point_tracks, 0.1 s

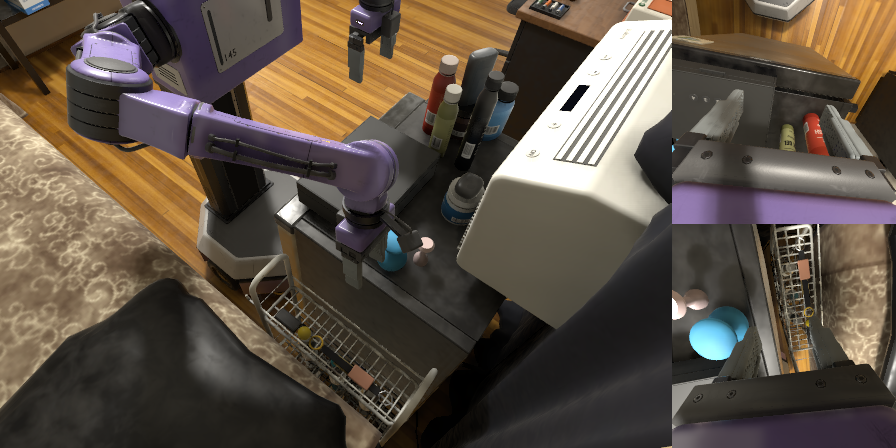R 51 73 709, 5 70 71, -61 58 -54, 59. L 73 -331 848, 0 56 83, 64 -64 43, 94. Camera 1525, 0 -55 -84
0: (364.9, 215.4, 0.624)
1: (377.5, 251.2, 0.730)
2: (351.1, 280.8, 0.687)
10: (375.3, 3.5, 0.748)
11: (386.8, 49.0, 0.872)
12: (353.5, 75.4, 0.824)

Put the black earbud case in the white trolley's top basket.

0: (380.9, 174.4, 0.593)
1: (396.8, 218.8, 0.696)
2: (368.5, 249.7, 0.652)
10: (374.5, 1.3, 0.753)
11: (386.1, 46.5, 0.877)
12: (352.9, 72.8, 0.829)
